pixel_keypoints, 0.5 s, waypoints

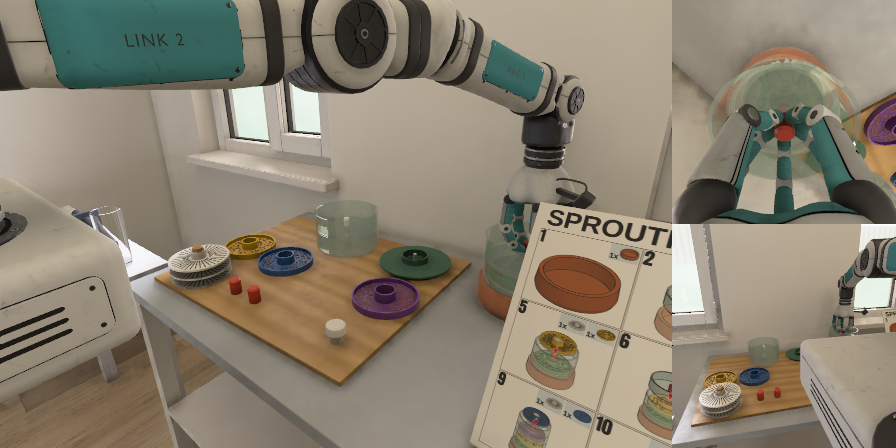R 346 41 720, 5 93 37, -74 -21 64, 17, tips 0 -15 146, 15 -5 146, 11 13 146, -10 14 146, -16 -4 146. Base. Camera 434, -6 -93 -36

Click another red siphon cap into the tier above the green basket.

R703431498703532501684526496t500525483i468511474m479472474r520472474l534510474 B500500500
